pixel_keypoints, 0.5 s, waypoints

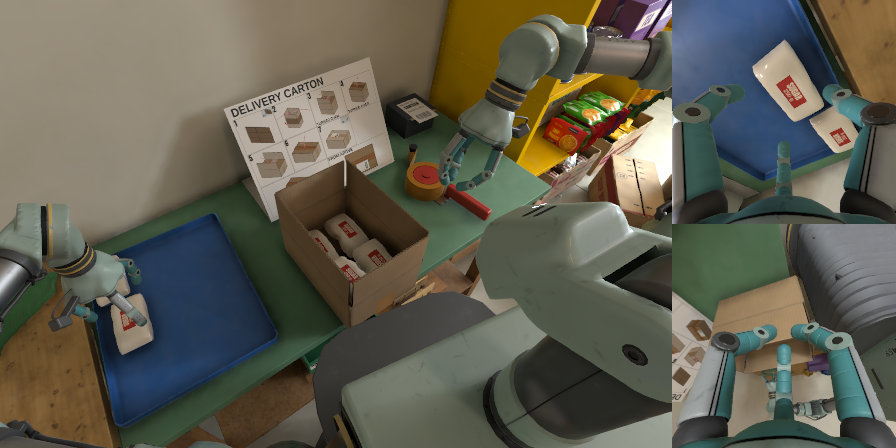R 222 -86 675, -33 76 56, -14 55 -83, 20, tips 0 -18 146, 16 9 147, -15 9 147. L -420 159 702, 2 63 78, -91 34 -25, 97, tips 0 56 147, 49 -28 147, -49 -28 147. Base. Camera 733, -2 -63 -78

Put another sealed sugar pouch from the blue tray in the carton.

R652344499t500500500i500500500m500500500 L257575511258639510320605510t500500500i500500500m500500500 B500500500
